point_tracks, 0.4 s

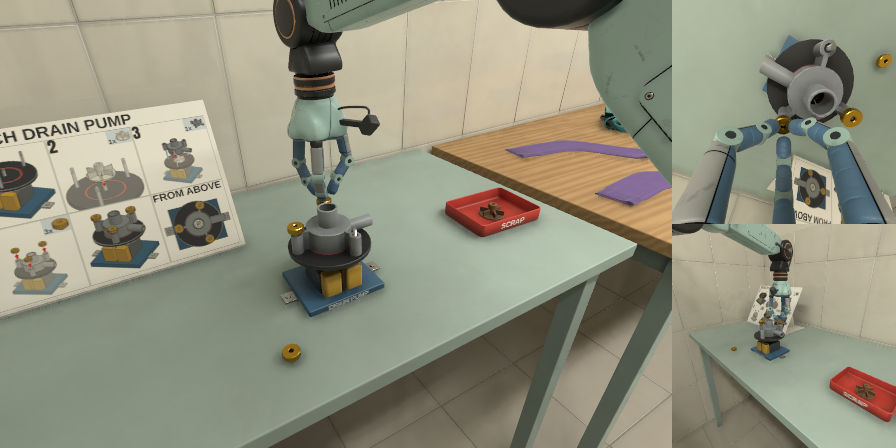R -21 -59 626, 6 86 50, -89 27 -37, 14, tips 0 -15 147, 13 8 147, -13 7 147. Camera 422, -5 -86 -51
0: (316.2, 114.4, 0.566)
1: (331.1, 185.0, 0.632)
2: (312.8, 189.8, 0.620)
3: (0.000, -0.015, 0.147)
4: (0.013, 0.008, 0.147)
5: (-0.013, 0.007, 0.147)

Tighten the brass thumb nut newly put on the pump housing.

0: (316.1, 114.7, 0.566)
1: (323.7, 184.3, 0.637)
2: (320.1, 190.9, 0.615)
3: (0.000, -0.011, 0.145)
4: (0.009, 0.005, 0.145)
5: (-0.007, 0.004, 0.144)
